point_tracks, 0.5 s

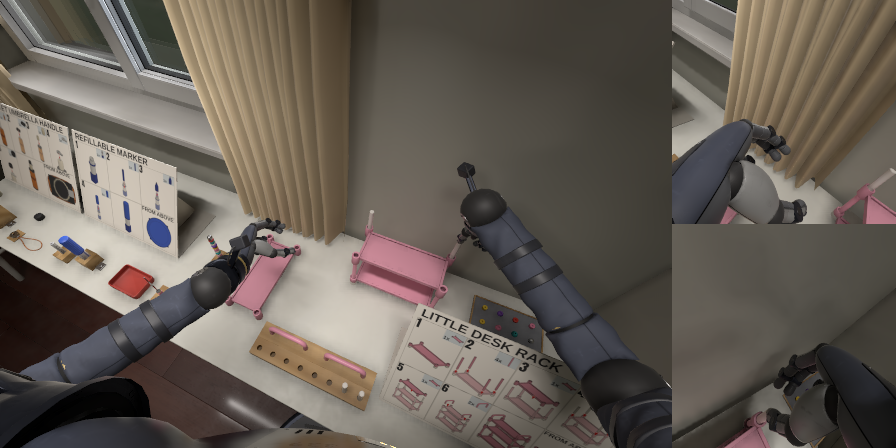R 323 38 732, -18 42 89, 97 -5 22, 23, tips 16 27 124, 24 66 125, 6 66 125, -10 40 66, -21 39 59. L -123 36 720, 73 4 68, 45 72 -53, 55, tips 15 -12 125, 24 -82 125, 6 -82 125, -10 -40 66, -21 -39 60. Base. Camera 847, 0 -60 -80
0: (501.4, 216.9, 0.625)
1: (460.5, 239.4, 0.727)
2: (476.3, 238.3, 0.737)
3: (0.016, 0.027, 0.124)
4: (0.024, 0.066, 0.125)
5: (0.006, 0.066, 0.125)
6: (-0.010, 0.040, 0.066)
7: (-0.021, 0.039, 0.059)
10: (235.0, 238.0, 0.638)
11: (289.2, 250.4, 0.700)
12: (277.6, 226.8, 0.740)
13: (0.015, -0.012, 0.125)
14: (0.024, -0.082, 0.125)
15: (0.006, -0.082, 0.125)
16: (-0.010, -0.040, 0.066)
17: (-0.021, -0.039, 0.060)
base: (0.000, 0.000, 0.000)

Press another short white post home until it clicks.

0: (502.1, 215.1, 0.623)
1: (461.3, 238.4, 0.724)
2: (477.1, 237.3, 0.734)
3: (0.013, 0.027, 0.125)
10: (237.8, 241.5, 0.638)
11: (289.8, 252.0, 0.704)
12: (281.9, 234.0, 0.734)
13: (0.015, -0.024, 0.125)
14: (0.024, -0.070, 0.125)
15: (0.006, -0.070, 0.125)
16: (-0.010, -0.040, 0.067)
